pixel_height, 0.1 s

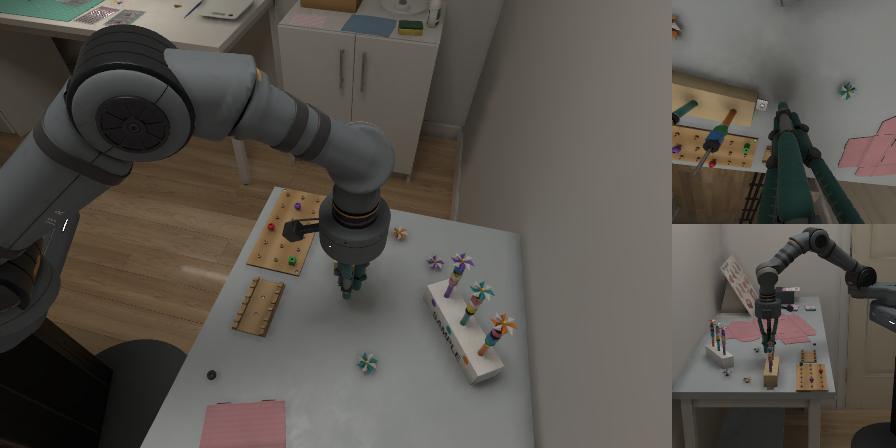R 30 590 353, 0 100 0, 71 1 -70, 14. Base. Camera 647, 1 77 64, 100 -1 0

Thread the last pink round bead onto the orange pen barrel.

R349263105500500501487
